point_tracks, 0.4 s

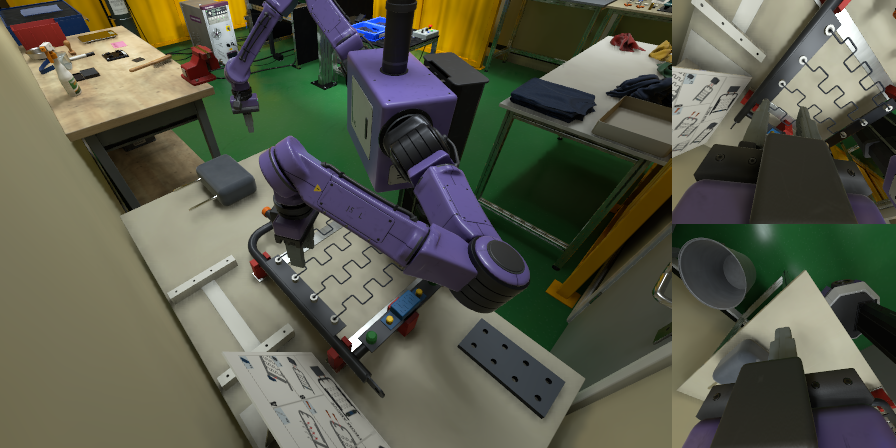R -328 -369 1209, 2 69 72, 98 -15 11, 0. L -68 56 636, 2 69 72, 31 -69 65, 40. Base. Camera 750, -2 -69 -73
0: (242.5, 96.5, 1.123)
1: (247.2, 127.5, 1.208)
2: (252.5, 126.8, 1.210)
10: (294.8, 207.8, 0.549)
11: (307.0, 240.1, 0.656)
12: (295.7, 262.2, 0.617)
base: (0.000, 0.000, 0.000)

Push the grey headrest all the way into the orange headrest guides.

0: (224.8, 105.8, 1.064)
1: (227.4, 140.3, 1.137)
2: (240.5, 134.8, 1.162)
10: (294.7, 208.0, 0.549)
11: (307.0, 240.2, 0.656)
12: (295.7, 262.4, 0.617)
